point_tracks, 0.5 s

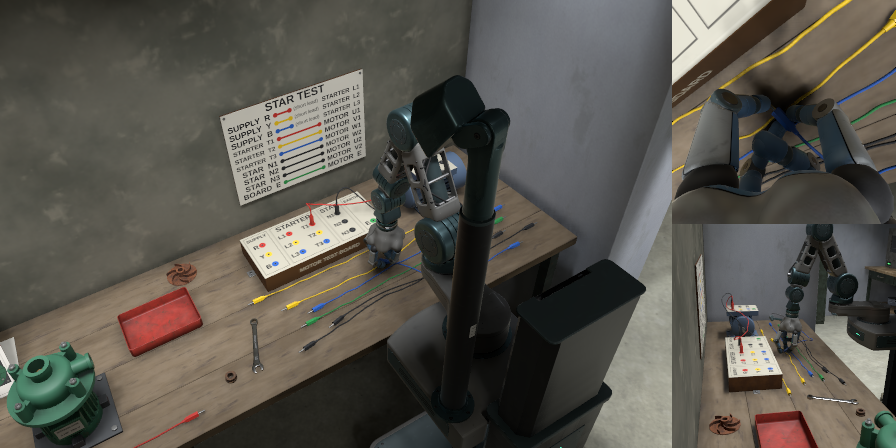R 143 113 1696, 2 70 72, 69 51 -52, 0, tips 0 -37 158, 18 0 157, 0 -23 98, -9 0 153. Base. Camera 2006, -7 -74 -67
0: (385.0, 233.3, 1.610)
1: (380.8, 259.3, 1.701)
2: (385.8, 262.9, 1.691)
3: (0.000, -0.037, 0.158)
4: (0.018, 0.000, 0.157)
5: (0.000, -0.023, 0.098)
6: (-0.009, 0.000, 0.153)
base: (0.000, 0.000, 0.000)

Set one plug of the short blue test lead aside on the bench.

0: (385.2, 228.6, 1.596)
1: (380.9, 255.4, 1.687)
2: (386.0, 259.0, 1.676)
4: (0.009, 0.000, 0.157)
5: (0.000, -0.024, 0.098)
6: (-0.002, 0.000, 0.149)
